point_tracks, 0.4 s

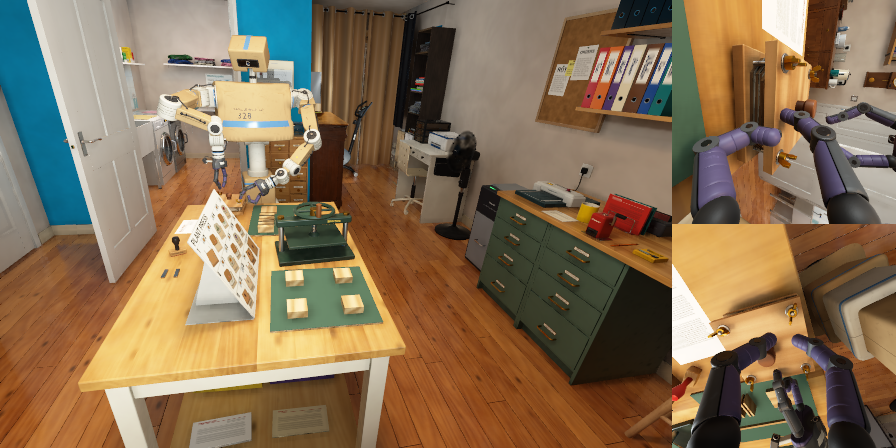R -592 -199 1677, -4 91 42, 20 -40 89, 17, tips 0 -17 146, 0 17 146. L -486 -135 1677, -86 49 -13, -36 -78 -52, 0, tips 0 3 147, 0 -11 108. Base. Camera 1464, 5 -91 -41
0: (218.1, 161.6, 1.627)
1: (218.7, 185.6, 1.661)
2: (222.4, 183.5, 1.693)
3: (0.000, -0.017, 0.146)
4: (0.000, 0.017, 0.146)
10: (261.8, 185.9, 1.692)
11: (240.1, 195.3, 1.672)
12: (242.1, 198.4, 1.682)
13: (0.000, 0.003, 0.147)
14: (0.000, -0.011, 0.108)
base: (0.000, 0.000, 0.000)

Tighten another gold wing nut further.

0: (223.8, 163.4, 1.597)
1: (227.8, 187.6, 1.634)
2: (224.5, 185.7, 1.660)
10: (262.6, 186.8, 1.697)
11: (241.2, 196.6, 1.678)
12: (243.3, 199.7, 1.688)
13: (0.000, -0.017, 0.135)
14: (0.000, -0.011, 0.109)
